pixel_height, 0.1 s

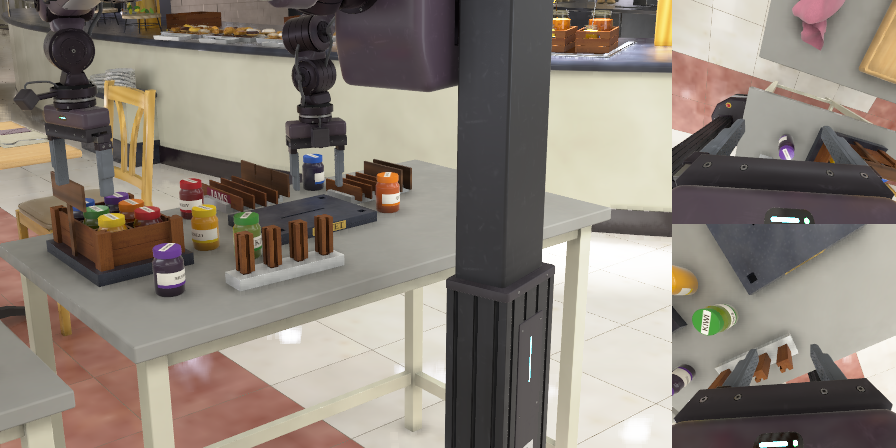R -45 433 1696, 1 100 0, 97 0 25, 74. L -405 342 1366, 0 100 0, -76 0 65, 110. Base. Camera 586, -1 29 96, 100 2 0

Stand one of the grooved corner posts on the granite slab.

R320195136499470500466 L083182244 B500500500
